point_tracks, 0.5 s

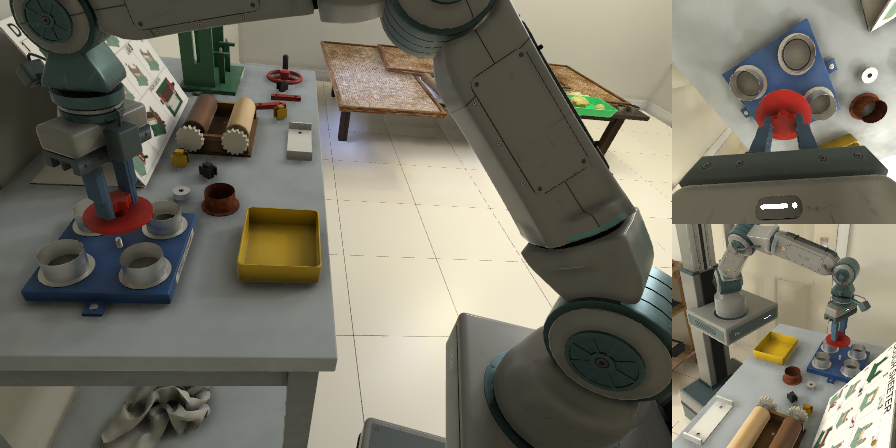R -285 -29 522, -12 79 60, 34 -54 77, 30. Base. Camera 438, 11 -78 -61
0: (93.1, 112.4, 0.450)
1: (100.7, 210.4, 0.503)
2: (130.1, 191.2, 0.542)
base: (0.000, 0.000, 0.000)

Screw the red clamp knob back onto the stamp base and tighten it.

0: (91.1, 140.1, 0.481)
1: (104.1, 228.1, 0.538)
2: (122.0, 211.3, 0.570)
